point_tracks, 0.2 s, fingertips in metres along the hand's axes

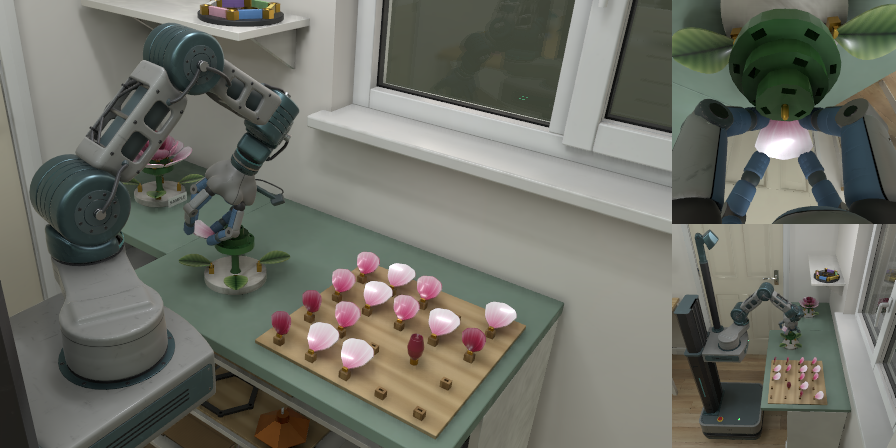R -271 6 1351, -55 75 37, -55 0 -83, 50, tips 0 -33 158, 33 0 157, 0 36 157, -36 0 157. Base. Camera 771, 4 -88 -47
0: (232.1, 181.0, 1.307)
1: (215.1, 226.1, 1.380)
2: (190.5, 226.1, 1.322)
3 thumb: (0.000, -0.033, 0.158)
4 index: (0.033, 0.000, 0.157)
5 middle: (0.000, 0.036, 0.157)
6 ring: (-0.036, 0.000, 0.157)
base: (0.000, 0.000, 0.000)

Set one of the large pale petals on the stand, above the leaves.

0: (231.8, 181.1, 1.307)
1: (215.0, 226.2, 1.381)
2: (190.3, 226.3, 1.322)
3 thumb: (0.000, -0.034, 0.158)
4 index: (0.034, 0.000, 0.157)
5 middle: (0.000, 0.037, 0.157)
6 ring: (-0.037, 0.000, 0.157)
